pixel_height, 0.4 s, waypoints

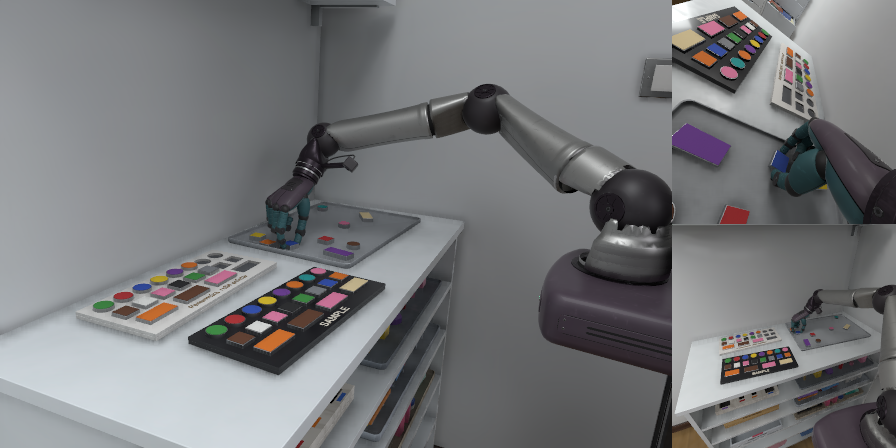R -81 343 1085, 0 100 0, -65 0 -76, 14, tips 15 26 125, 15 68 126, 7 43 74, -10 40 66, -22 39 60. Base. Camera 362, 1 27 96, 100 -5 0

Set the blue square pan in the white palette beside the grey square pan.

R289240018500500500486t501512497i501488497m500500496r500500496l501500497 B500500500
